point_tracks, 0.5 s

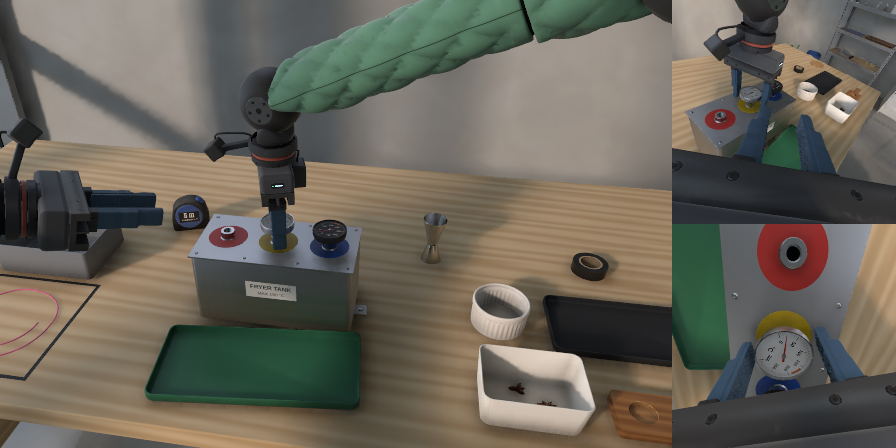R -91 6 874, -1 84 55, -17 -54 82, 64. L -228 -19 682, 85 -2 52, 46 49 -74, 30. Camera 637, 1 -84 -55
0: (272.8, 157.8, 0.809)
1: (278.9, 242.4, 0.840)
2: (274.3, 212.9, 0.909)
10: (36.0, 207.9, 0.620)
11: (152.1, 217.5, 0.664)
12: (143.4, 198.5, 0.701)

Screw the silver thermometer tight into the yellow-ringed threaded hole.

0: (273.1, 157.4, 0.810)
1: (301.7, 231.9, 0.864)
2: (252.4, 221.8, 0.886)
10: (35.7, 208.2, 0.620)
11: (151.8, 217.7, 0.664)
12: (143.0, 198.7, 0.701)
